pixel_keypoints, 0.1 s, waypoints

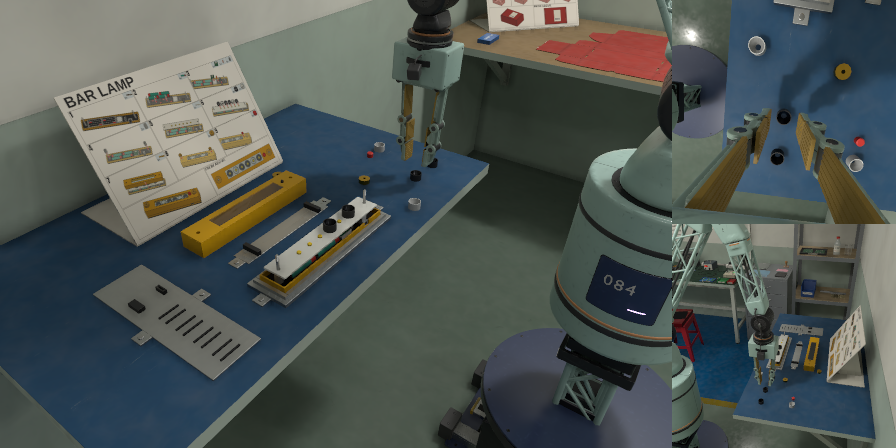R 183 -162 1193, -1 83 56, -81 -34 48, 40. Base. Camera 1408, 0 -82 -58

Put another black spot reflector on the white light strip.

R585315500592397502569385502 B500500500
